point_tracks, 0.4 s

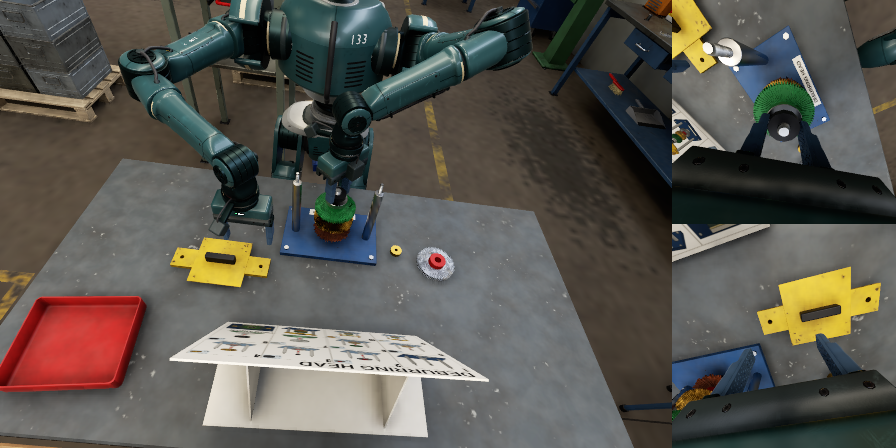R -197 27 727, -11 61 78, -99 -12 -4, 86. L 4 -73 754, -12 62 78, 71 -49 50, 40. Base. Camera 713, 12 -62 -78
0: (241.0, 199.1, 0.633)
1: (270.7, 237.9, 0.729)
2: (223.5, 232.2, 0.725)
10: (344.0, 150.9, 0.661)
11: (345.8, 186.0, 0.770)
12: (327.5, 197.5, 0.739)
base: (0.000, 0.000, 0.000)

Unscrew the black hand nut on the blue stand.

0: (240.9, 199.3, 0.633)
1: (270.7, 238.0, 0.729)
2: (223.5, 232.3, 0.725)
10: (344.3, 151.2, 0.661)
11: (341.6, 181.6, 0.777)
12: (332.1, 203.0, 0.731)
